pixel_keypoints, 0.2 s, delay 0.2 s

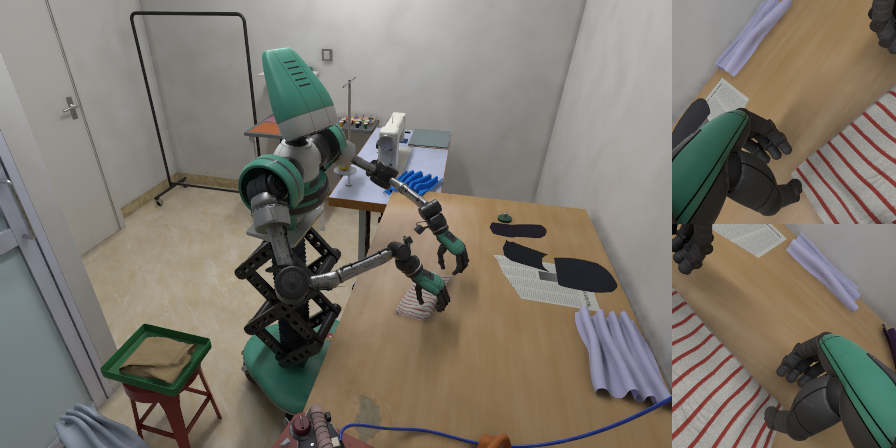R 299 248 1309, 5 86 51, 97 9 -23, 38, tips 15 21 124, 21 73 126, 4 73 126, -12 74 122, -27 76 109. L 399 158 1458, 2 87 50, -76 -31 57, 31, tips 15 -24 124, 21 -70 125, 4 -72 125, -13 -74 122, -28 -76 109. Base. Camera 1731, -1 -86 -51

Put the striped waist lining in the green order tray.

R597570499586614498602618499t500500500i500500500m500500500r500500499l500500500 L615522499604560501620570496t500504500i500497500m500499500r500500500l500500500 B500500500
